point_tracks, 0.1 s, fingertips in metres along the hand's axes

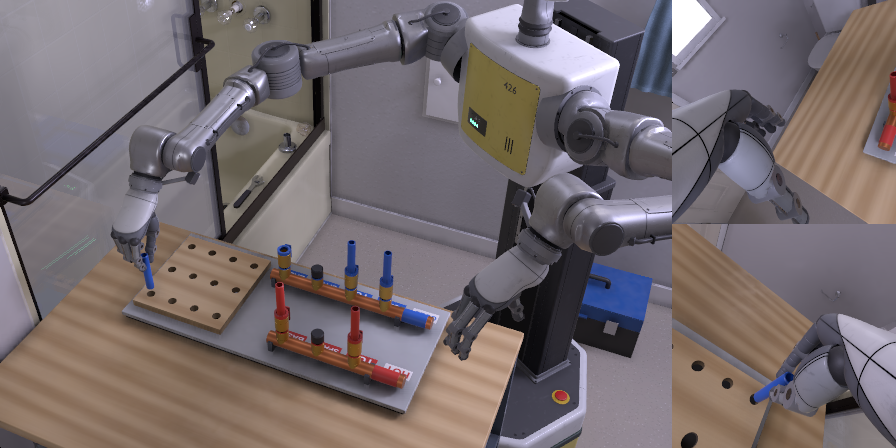R -381 75 1623, 0 76 65, -40 59 -70, 2, tips 16 36 134, 17 62 136, 7 47 71, -11 44 63. L 229 157 1251, 0 76 65, 86 -34 39, 104, tips 9 10 133, 25 -112 135, 6 -113 135, -11 -113 131. Base. Camera 1230, 0 -76 -64
0: (134.5, 214.3, 1.545)
1: (147.3, 257.0, 1.631)
2: (141.0, 264.0, 1.616)
3 thumb: (0.016, 0.036, 0.134)
4 index: (0.017, 0.062, 0.136)
5 middle: (0.007, 0.047, 0.071)
6 ring: (-0.011, 0.044, 0.063)
10: (493.5, 268.4, 1.173)
11: (514.8, 309.9, 1.275)
12: (451.8, 340.9, 1.227)
13 thumb: (0.009, 0.010, 0.133)
14 index: (0.025, -0.112, 0.135)
15 middle: (0.006, -0.113, 0.135)
16 ring: (-0.011, -0.113, 0.131)
base: (0.000, 0.000, 0.000)

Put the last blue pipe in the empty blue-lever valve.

0: (146.7, 203.0, 1.532)
1: (158.7, 246.8, 1.617)
2: (153.1, 253.1, 1.603)
3 thumb: (0.018, 0.053, 0.129)
4 index: (0.020, 0.046, 0.129)
5 middle: (0.007, 0.047, 0.069)
6 ring: (-0.011, 0.045, 0.061)
10: (493.6, 268.4, 1.173)
11: (514.9, 309.9, 1.275)
12: (451.9, 340.9, 1.227)
